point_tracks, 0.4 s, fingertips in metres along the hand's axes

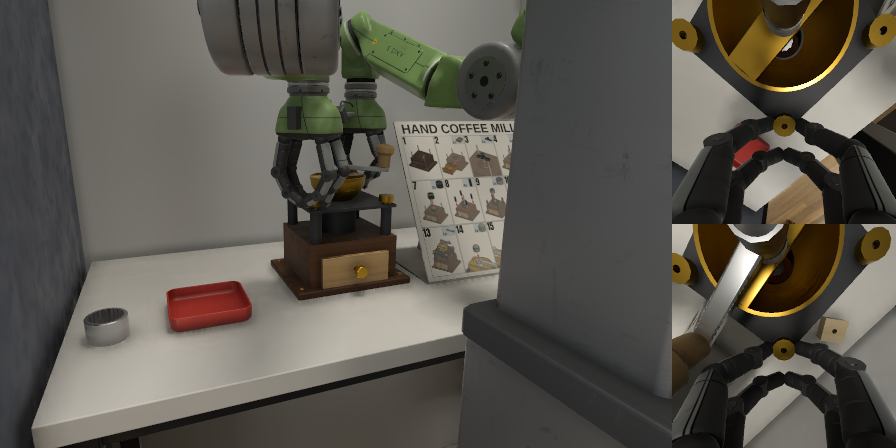R 45 -85 856, 0 97 25, -89 -12 44, 20, tips 19 -18 146, 18 18 146, -18 6 141, -18 -6 142. L -40 -38 669, 0 97 25, 90 11 -41, 18, tips 18 17 146, 18 -17 146, -18 -6 142, -18 6 142. Base. Camera 287, 0 -97 -25
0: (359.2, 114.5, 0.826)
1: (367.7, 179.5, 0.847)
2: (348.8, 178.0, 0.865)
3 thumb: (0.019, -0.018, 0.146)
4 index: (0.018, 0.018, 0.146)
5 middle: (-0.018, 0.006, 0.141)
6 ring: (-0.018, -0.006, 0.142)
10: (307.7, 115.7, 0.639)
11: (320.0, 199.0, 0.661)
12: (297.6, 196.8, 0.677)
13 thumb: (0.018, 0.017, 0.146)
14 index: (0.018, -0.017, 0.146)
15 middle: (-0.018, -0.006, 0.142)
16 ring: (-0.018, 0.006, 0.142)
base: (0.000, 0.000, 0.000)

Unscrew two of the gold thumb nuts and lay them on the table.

0: (353.5, 114.0, 0.828)
1: (359.0, 178.1, 0.859)
2: (346.5, 178.3, 0.857)
3 thumb: (0.019, -0.007, 0.142)
4 index: (0.018, 0.002, 0.140)
5 middle: (-0.018, 0.003, 0.141)
6 ring: (-0.018, -0.004, 0.141)
10: (314.7, 115.8, 0.638)
11: (323.3, 198.1, 0.668)
12: (307.7, 198.4, 0.666)
13 thumb: (0.018, 0.004, 0.142)
14 index: (0.018, 0.000, 0.140)
15 middle: (-0.018, -0.002, 0.141)
16 ring: (-0.018, 0.002, 0.141)
